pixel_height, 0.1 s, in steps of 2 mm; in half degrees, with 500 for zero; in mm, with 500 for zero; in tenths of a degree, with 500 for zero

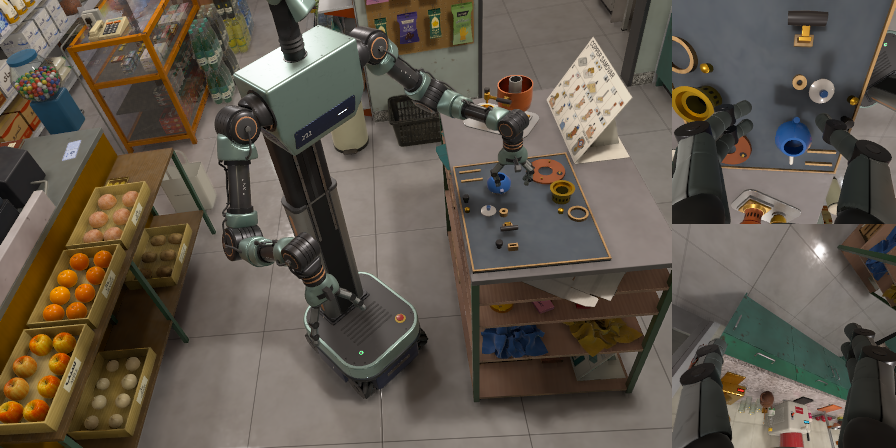R -211 1127 766, 19 96 -22, 76 0 65, 126, tips 0 -75 146, 12 74 147, -12 74 147. L 352 1262 1338, 3 100 1, -100 3 5, 71, tips 0 44 146, 12 -43 147, -12 -43 147. Base. Camera 2268, -14 70 70, 98 19 0

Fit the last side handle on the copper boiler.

R337321571500500500500t500500500i500500500m500500500 L511180503500500500501t500500500i500500500m500500500 B503492467
